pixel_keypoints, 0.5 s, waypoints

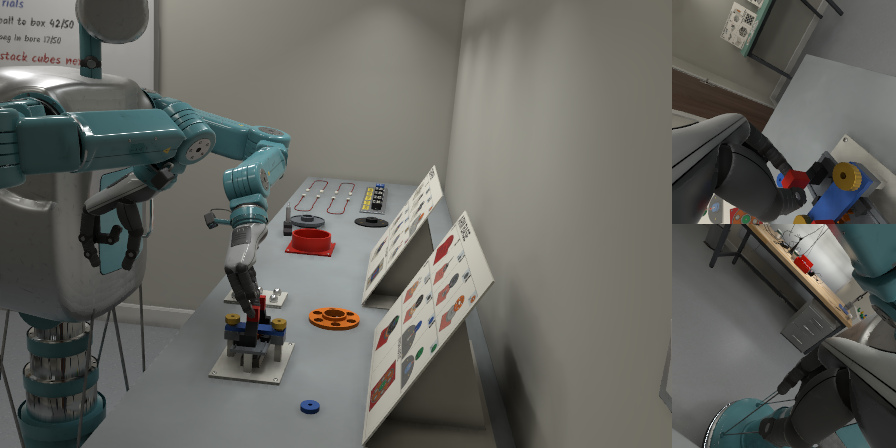R -334 53 995, -7 97 24, -99 -10 11, 19, tips 15 23 124, 16 71 126, 6 43 74. L -141 140 1131, 23 95 19, 12 -22 97, 8, tips 16 -30 124, 15 -62 125, 7 -44 64. Base. Camera 533, 7 -97 -24

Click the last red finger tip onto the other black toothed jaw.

R275434500291555500263549500t500500500i500500500m500501499 L397503494418599498413609492t500504500i499493500m499501509 B500500500
